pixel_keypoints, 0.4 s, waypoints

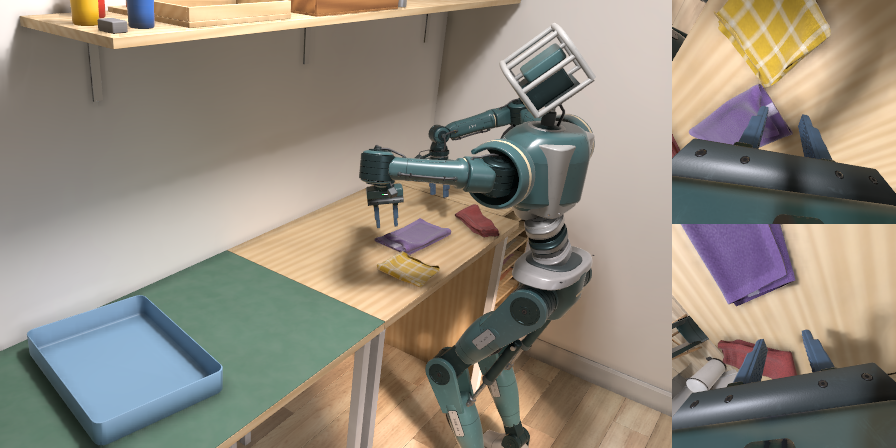R 368 -112 2317, 5 96 29, -64 -19 75, 50. L 160 -3 2046, 10 91 41, -99 10 3, 44. Base. Camera 1723, 6 -91 -41

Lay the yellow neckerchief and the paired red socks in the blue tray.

R619396509625449509611442510 L557457457549514453566506468 B500500500
